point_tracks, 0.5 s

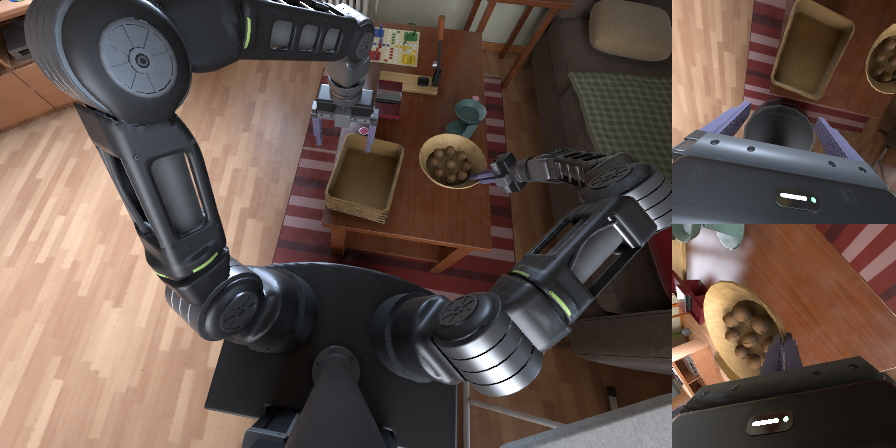R 472 -154 961, -39 -1 92, 60 75 26, 5. L 19 -200 694, 0 39 92, 99 16 -6, 110. Camera 1439, 0 -39 -92
0: (508.1, 172.1, 0.850)
1: (472.6, 174.6, 0.957)
2: (476.1, 180.6, 0.964)
10: (344.3, 103.3, 0.583)
11: (369.1, 145.1, 0.690)
12: (316.6, 137.7, 0.698)

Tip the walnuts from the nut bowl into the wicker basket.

0: (475.7, 154.8, 0.874)
1: (444.1, 160.0, 0.980)
2: (447.2, 164.6, 0.986)
10: (344.3, 103.2, 0.583)
11: (369.1, 145.1, 0.690)
12: (316.6, 137.8, 0.698)
